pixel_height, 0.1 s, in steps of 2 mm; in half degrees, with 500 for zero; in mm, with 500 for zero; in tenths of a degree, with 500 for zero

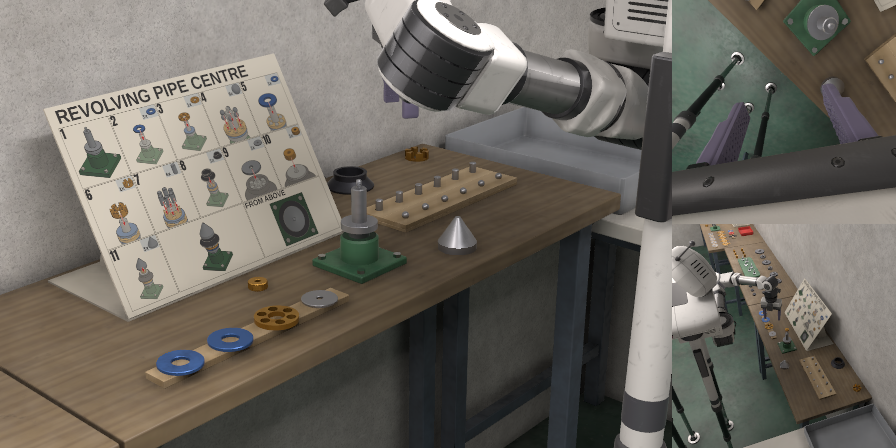R 79 397 1443, 0 100 0, -25 0 97, 72. Base. Camera 1524, -1 37 93, 100 2 0

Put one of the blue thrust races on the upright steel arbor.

R366121554500487501500 B500500500
